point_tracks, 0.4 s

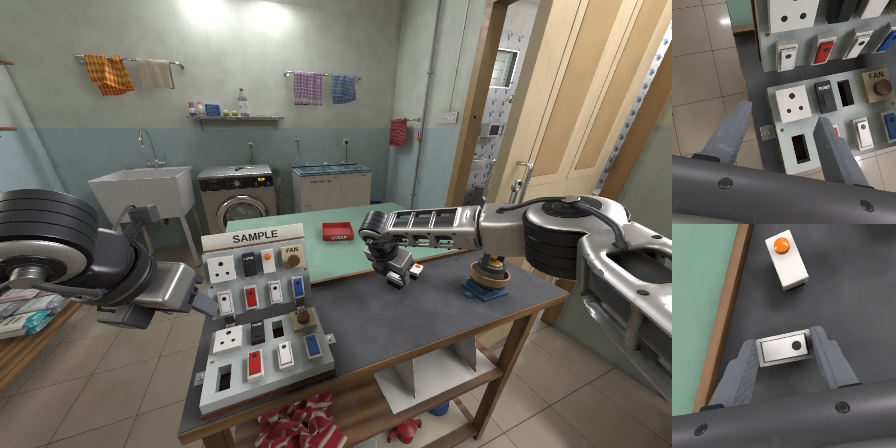R 167 142 620, 39 64 66, 69 28 -67, 49. L -229 131 351, 4 57 82, 100 3 -8, 59. Base. Camera 408, 0 -92 -39
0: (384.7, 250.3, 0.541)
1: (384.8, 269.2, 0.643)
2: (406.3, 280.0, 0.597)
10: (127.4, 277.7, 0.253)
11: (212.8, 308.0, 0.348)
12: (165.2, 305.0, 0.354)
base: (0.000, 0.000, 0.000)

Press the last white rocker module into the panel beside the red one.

0: (384.8, 238.0, 0.520)
1: (385.3, 260.1, 0.621)
2: (404.7, 268.5, 0.583)
10: (74.3, 290.7, 0.233)
11: (178.3, 317.2, 0.331)
12: (125.1, 317.2, 0.331)
